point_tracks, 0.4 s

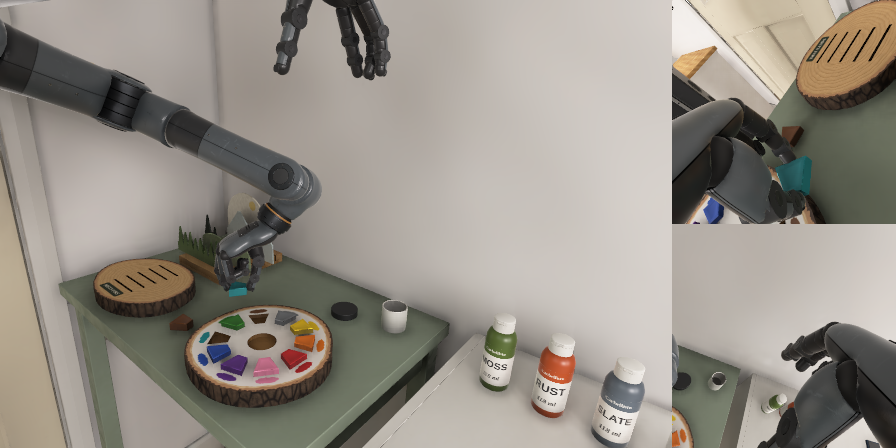R -13 -197 529, -3 94 33, 83 -16 53, 96, tips 17 -13 122, 29 106 123, 6 107 125, -18 107 121. L -185 115 807, -8 94 33, 94 -4 34, 14, tips 16 -25 124, 25 -66 125, 6 -44 66, -13 -41 58. Camera 453, 3 -94 -33
0: (327.1, -46.6, 0.490)
1: (282.8, 62.3, 0.498)
2: (361.9, 66.3, 0.559)
3: (0.017, -0.013, 0.122)
4: (0.029, 0.106, 0.123)
5: (0.006, 0.107, 0.125)
6: (-0.018, 0.107, 0.121)
10: (237.7, 224.0, 0.767)
11: (246.5, 282.6, 0.812)
12: (228.4, 284.1, 0.801)
13: (0.016, -0.025, 0.124)
14: (0.025, -0.066, 0.125)
15: (0.006, -0.044, 0.066)
16: (-0.013, -0.041, 0.058)

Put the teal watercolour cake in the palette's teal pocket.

0: (327.0, -46.8, 0.490)
1: (282.8, 62.1, 0.498)
2: (361.8, 66.0, 0.560)
10: (223.1, 246.5, 0.679)
11: (226.2, 311.6, 0.721)
12: (214.0, 311.5, 0.716)
13: (0.019, -0.037, 0.121)
14: (0.024, -0.055, 0.122)
15: (0.006, -0.045, 0.063)
16: (-0.013, -0.041, 0.057)
